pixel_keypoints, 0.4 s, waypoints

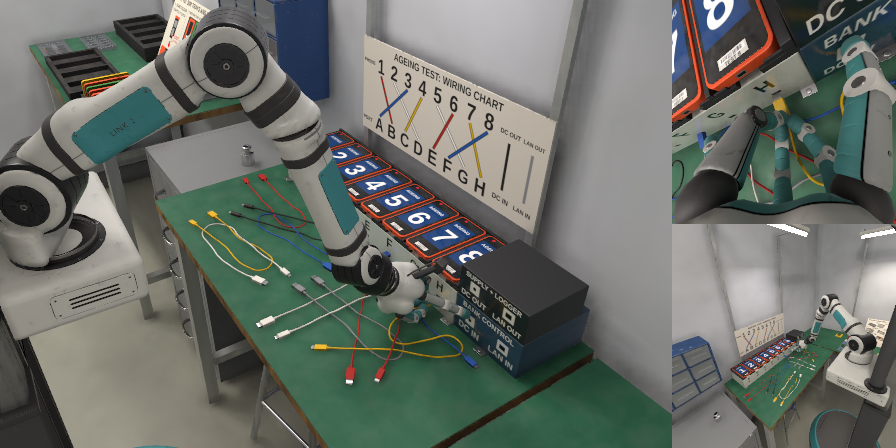R 172 155 1216, 54 35 76, -56 83 2, 2, tips 0 -5 144, 92 -29 144, 8 7 146, -9 7 146, -97 -31 142. Base. Camera 861, -1 -82 -57

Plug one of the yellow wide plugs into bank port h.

R558590503588609503584619503t500501499i506497497m495496497r505498498l497498498 B500500500
